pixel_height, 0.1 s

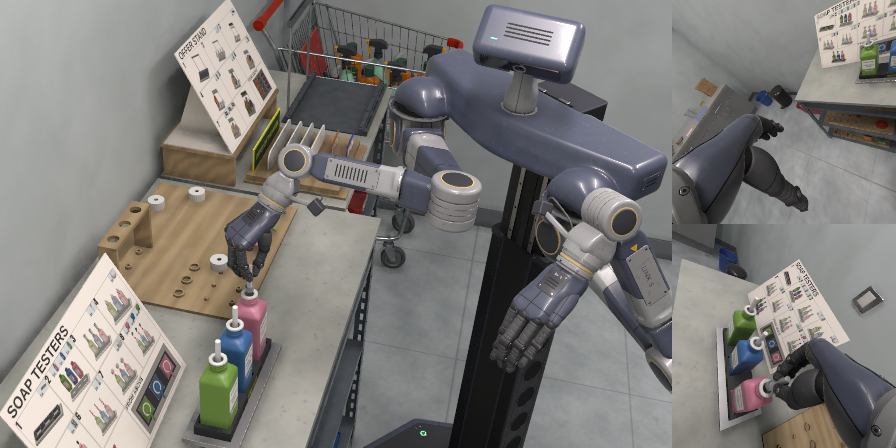R -100 1053 1331, -1 100 -3, -79 -2 -61, 0, tips 15 37 124, 24 52 125, 7 52 125, -10 43 56, -22 42 51. L 352 905 1008, 0 100 0, 80 0 60, 96, tips 15 12 123, 21 -106 124, 4 -106 125, -13 -107 122, -28 -104 102. Base. Camera 1286, 4 57 82, 100 -6 0

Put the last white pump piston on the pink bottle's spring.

R248275225502500499499t500507498i499496499m499496499r500500500l500500501 L524340380500500500500 B500500500
